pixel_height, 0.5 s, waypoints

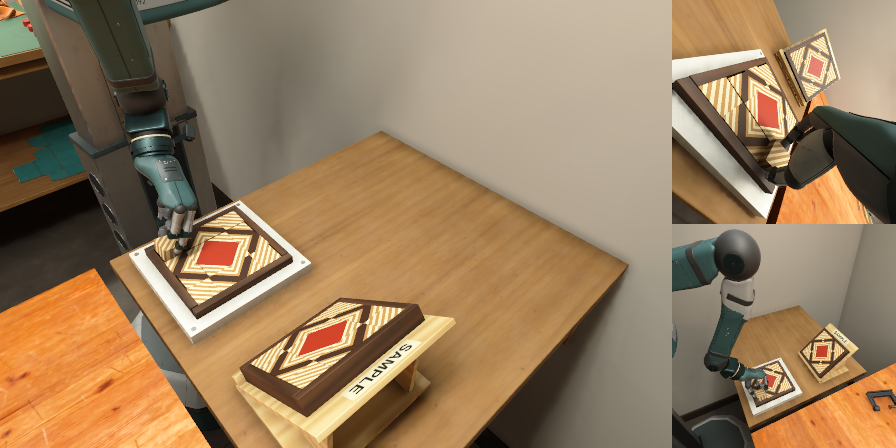R -271 520 543, -26 93 -25, 67 -1 -74, 21, tips 14 21 124, 15 70 126, 6 45 65. Base. Camera 575, 0 67 75, 100 0 0

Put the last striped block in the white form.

R170241050500500500504t500497500i500503500m500500500 B500500500
